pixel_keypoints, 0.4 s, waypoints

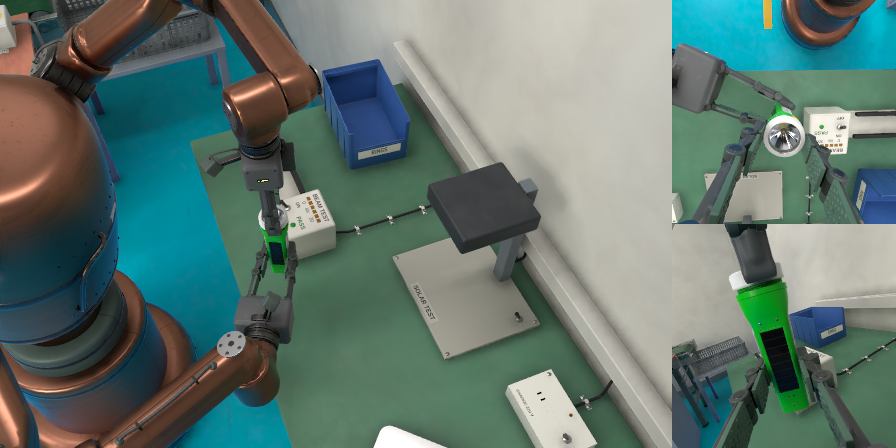R -109 55 1270, 10 -74 66, 99 6 -8, 35. L -111 -21 1180, 3 56 83, -8 -82 56, 51. Camera 1950, -3 -61 -79

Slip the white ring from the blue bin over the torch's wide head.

R431619500437541499447542501 L429413506445463499429501504
